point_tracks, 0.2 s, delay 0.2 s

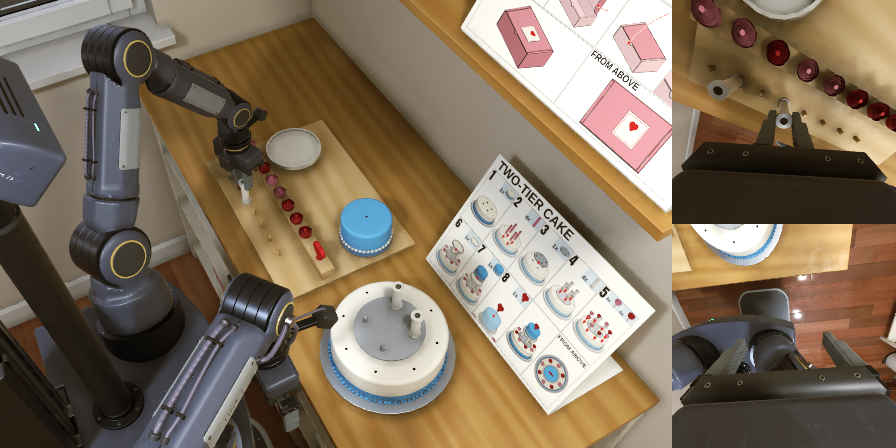R -91 237 969, 1 62 78, 47 69 -55, 110. L -215 -99 1558, 1 62 79, 77 49 -40, 21. Base. Camera 1238, -1 -62 -78
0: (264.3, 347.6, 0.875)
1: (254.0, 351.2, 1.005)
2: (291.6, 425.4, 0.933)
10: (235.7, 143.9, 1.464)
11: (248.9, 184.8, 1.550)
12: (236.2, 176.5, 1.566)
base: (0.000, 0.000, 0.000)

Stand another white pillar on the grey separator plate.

0: (264.2, 347.6, 0.875)
1: (254.0, 351.2, 1.005)
2: (291.5, 425.4, 0.933)
10: (234.6, 131.0, 1.427)
11: (244.8, 171.5, 1.517)
12: (238.5, 167.4, 1.525)
